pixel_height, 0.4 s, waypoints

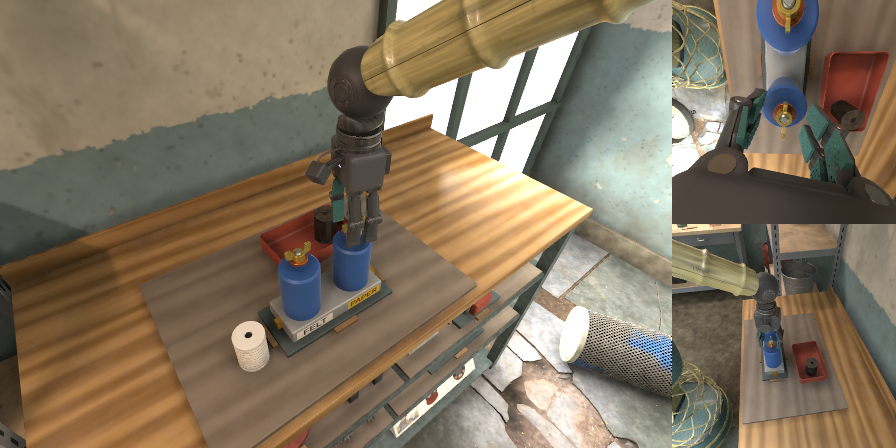R 35 401 469, 0 100 -1, -36 1 93, 56. Camera 593, 1 65 76, 100 -1 0

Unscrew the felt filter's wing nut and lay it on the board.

R353206225501502501500
